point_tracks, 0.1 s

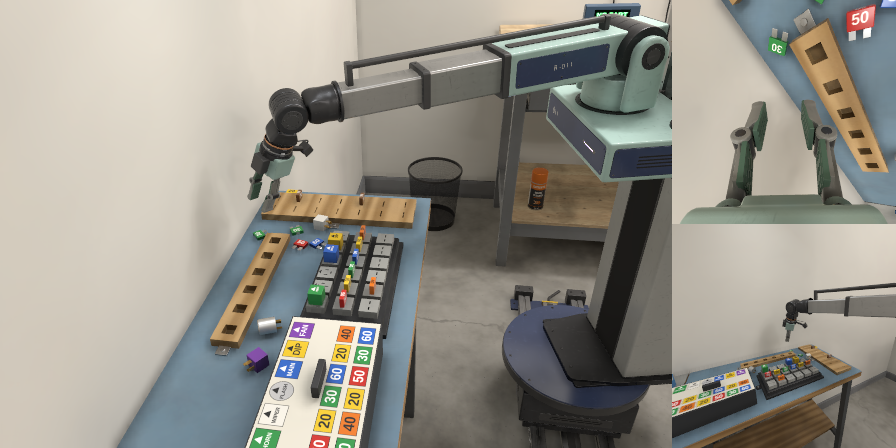R -167 -55 1270, -32 75 59, 69 61 -40, 36. Base. Camera 1588, -6 -84 -54
0: (273.7, 154.2, 1.200)
1: (252.1, 191.0, 1.282)
2: (268.0, 205.7, 1.259)
base: (0.000, 0.000, 0.000)

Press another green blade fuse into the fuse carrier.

0: (259.8, 160.3, 1.271)
1: (246.7, 202.0, 1.345)
2: (257.3, 213.4, 1.307)
